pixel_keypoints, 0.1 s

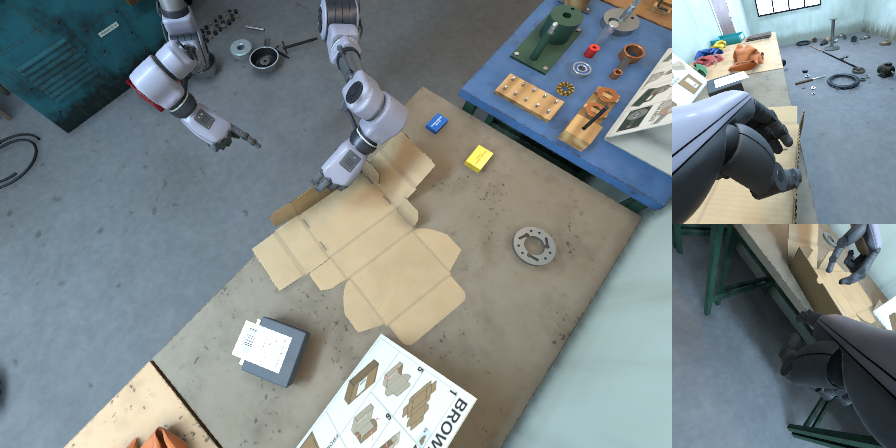R -309 -226 851, -10 30 95, 93 36 -2, 0, tips 32 83 87, 30 143 97, 5 40 64, -11 38 59, -27 36 54. L -35 -122 781, -39 17 90, 51 -78 37, 28, tips 15 -26 124, 22 -68 125, 5 -68 125, -11 -40 66, -27 -38 59. Base. Camera 802, -5 -35 -93

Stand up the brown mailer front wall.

R377336500385375500392379500t500499501i500500499m500500500r500500500l500500500 L504402500489419498481436502t500500500i500500500m500500500r500500500 B501461540
